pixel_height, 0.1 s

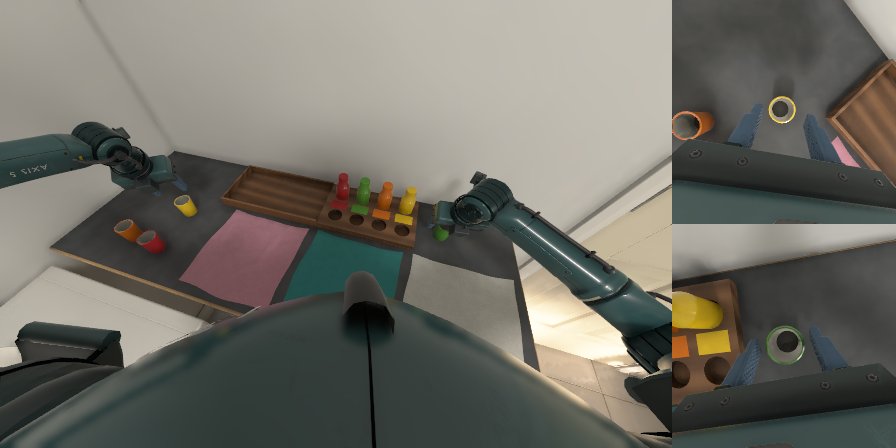R 297 483 377, 10 90 42, 98 -1 -22, 64. L -454 420 456, -13 90 41, 95 -1 31, 54. Base. Head 6 52. Camera 530, 0 78 62, 100 0 0

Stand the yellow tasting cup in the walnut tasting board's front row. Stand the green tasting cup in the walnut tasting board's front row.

R444225048 L171189104500500500510 B500500500
